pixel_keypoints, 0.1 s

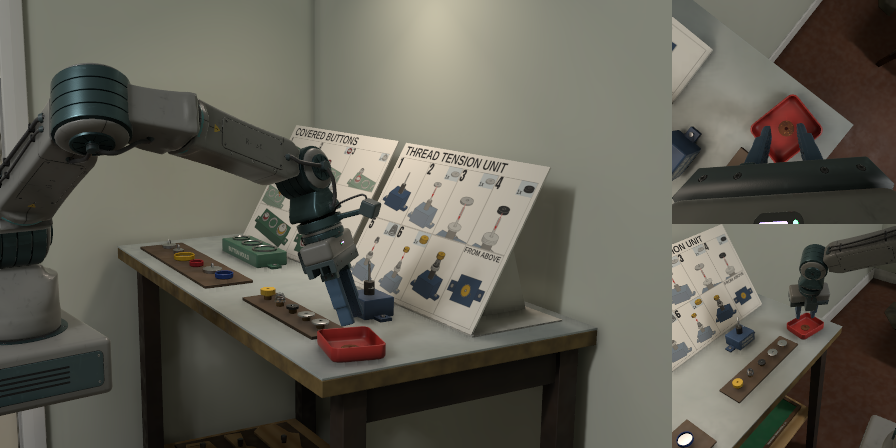R 22 135 1464, 32 94 8, -31 19 -93, 36. Camera 469, 0 -98 -19

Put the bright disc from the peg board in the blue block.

R478506517508607519499622519
